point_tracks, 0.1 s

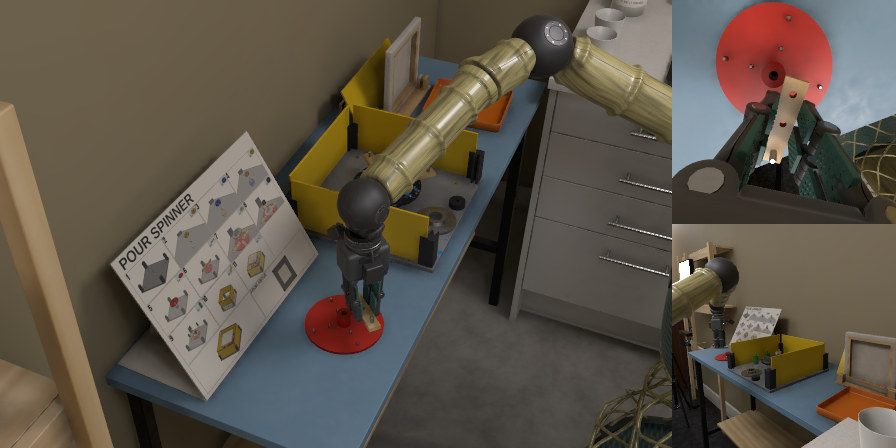R 48 143 1548, 2 76 65, 92 -27 29, 21. Base. Camera 1173, -1 -77 -64
0: (362.0, 253.1, 1.470)
1: (351.3, 305.4, 1.542)
2: (372.0, 298.7, 1.554)
base: (0.000, 0.000, 0.000)

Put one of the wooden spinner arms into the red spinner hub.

0: (358.1, 273.7, 1.461)
1: (352.4, 323.9, 1.536)
2: (362.4, 320.6, 1.542)
